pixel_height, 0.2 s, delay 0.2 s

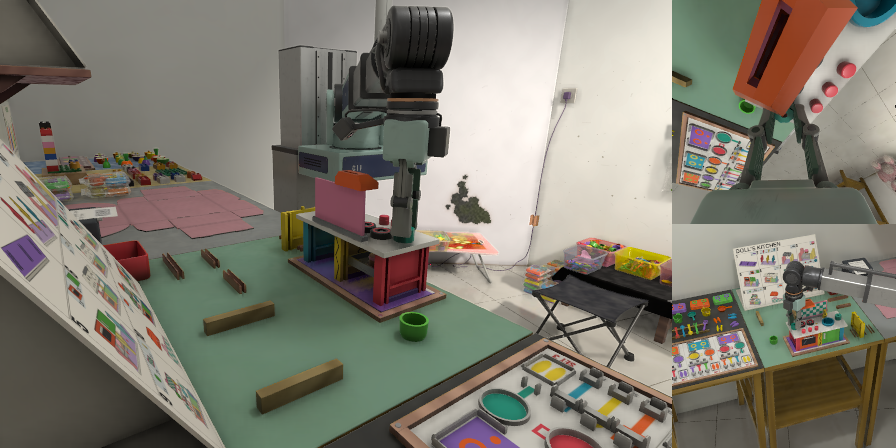R 95 150 528, 0 100 0, 39 0 92, 24. Camera 269, 0 28 96, 100 -1 0

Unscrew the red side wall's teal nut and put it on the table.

R404221119500381500494
